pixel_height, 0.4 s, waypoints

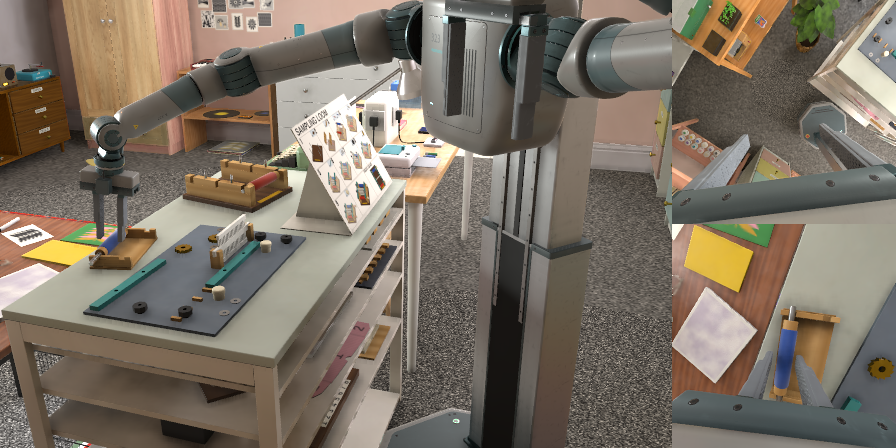R -569 648 1536, -13 99 1, 99 13 -10, 42. L 183 203 838, -1 100 0, -45 0 89, 128. Base. Camera 698, -1 38 92, 100 2 0

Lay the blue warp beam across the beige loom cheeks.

R111241031500499501500 L484116495500500499500 B500500500
